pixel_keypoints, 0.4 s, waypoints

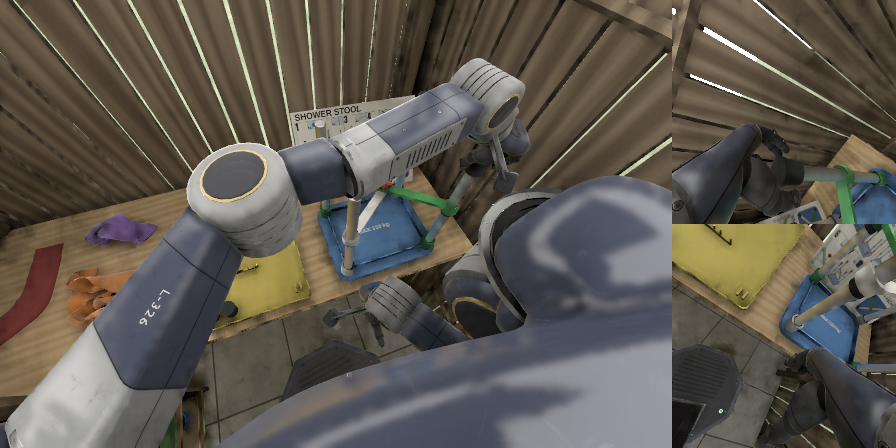R 90 227 617, 16 79 59, -16 -57 80, 96, tips 15 -12 123, 21 106 124, 4 106 125, -13 107 122, -28 104 102. L 293 -122 519, 0 18 98, -99 16 -3, 54, tips 13 -12 124, 24 -80 126, 7 -81 126, -10 -41 61, -21 -40 55. Base. Head -27 59. Camera 1572, 0 -52 -85

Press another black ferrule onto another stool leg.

R532591500543673500530610500 L695339440631397454665390454t501499500i500499500m499500500r500501504l500500503 B500500500
